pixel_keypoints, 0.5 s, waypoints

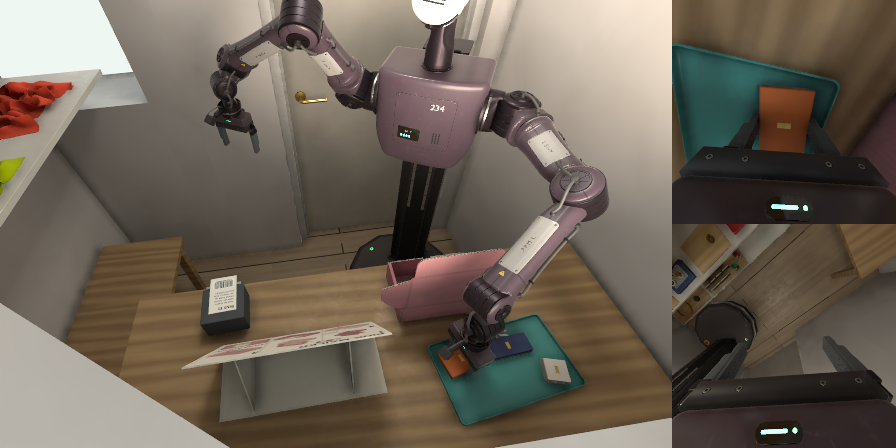R -317 -264 1159, 4 65 76, -92 -27 29, 110. L 328 351 909, 4 66 75, -38 -69 62, 67. Base. Camera 946, -4 -66 -75

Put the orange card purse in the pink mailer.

R395333500421387500389375500 L642653443620665447639707450
